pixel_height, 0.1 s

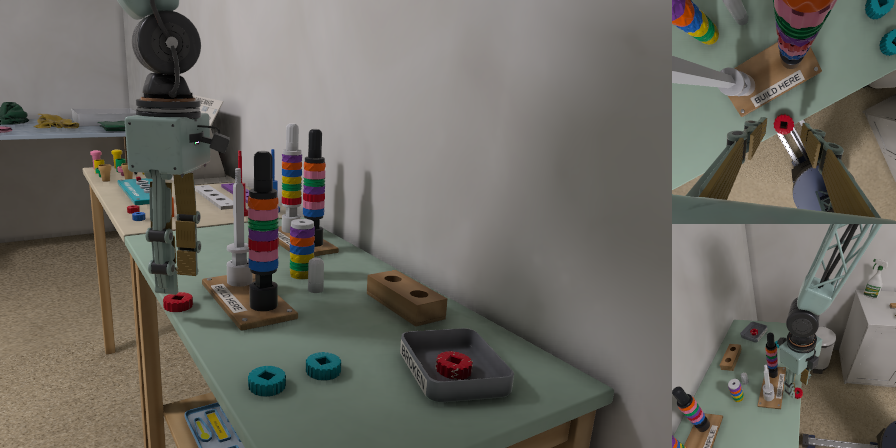R -241 313 809, 0 100 0, -14 0 -99, 68. Camera 377, 1 27 96, 100 -3 0

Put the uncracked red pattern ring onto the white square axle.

R177282041500499500500
